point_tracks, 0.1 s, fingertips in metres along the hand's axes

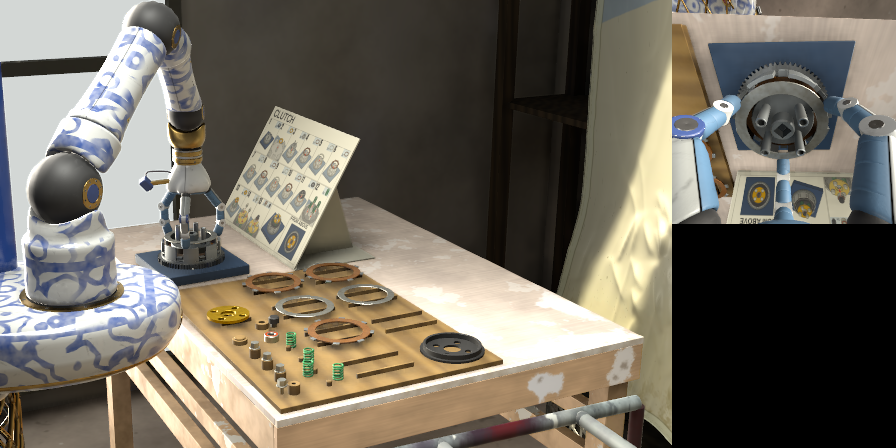R -298 19 2138, 0 96 28, 2 -28 96, 102, tips 0 -61 147, 50 28 146, -51 28 147. Base. Camera 708, 1 -96 -29
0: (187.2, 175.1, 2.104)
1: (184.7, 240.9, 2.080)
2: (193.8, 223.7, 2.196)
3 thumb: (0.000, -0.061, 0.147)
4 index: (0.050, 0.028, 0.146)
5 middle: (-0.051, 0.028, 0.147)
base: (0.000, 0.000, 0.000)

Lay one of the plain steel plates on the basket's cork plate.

0: (187.2, 175.1, 2.104)
1: (184.7, 240.9, 2.080)
2: (193.7, 223.7, 2.196)
4 index: (0.050, 0.029, 0.147)
5 middle: (-0.052, 0.029, 0.147)
